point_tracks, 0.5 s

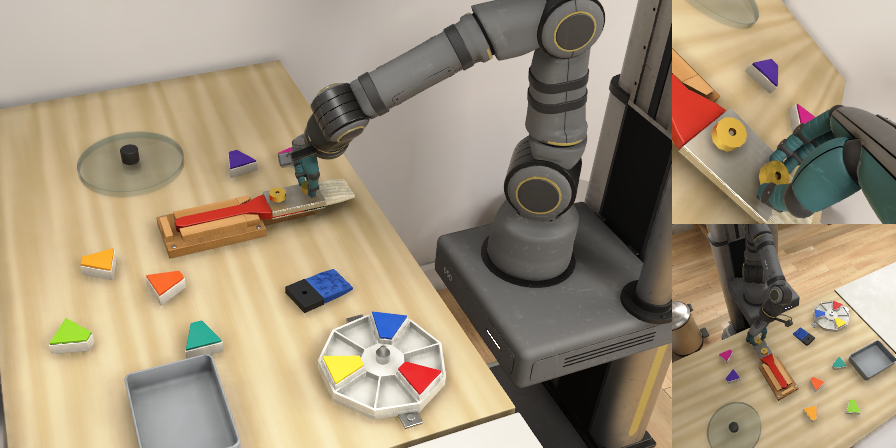R -43 -61 1342, 0 78 63, -35 -59 73, 18, tips 12 23 104, 17 54 105, 3 55 105. Base. Camera 843, 0 -78 -63
0: (305.3, 117.5, 1.267)
1: (311.0, 190.7, 1.328)
2: (303.0, 177.0, 1.356)
3: (0.012, 0.023, 0.104)
4: (0.017, 0.054, 0.105)
5: (0.003, 0.055, 0.105)
base: (0.000, 0.000, 0.000)

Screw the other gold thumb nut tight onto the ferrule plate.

0: (304.6, 118.3, 1.265)
1: (301.4, 187.8, 1.333)
2: (310.8, 180.8, 1.348)
3: (0.014, 0.031, 0.103)
4: (0.017, 0.049, 0.104)
5: (0.003, 0.052, 0.104)
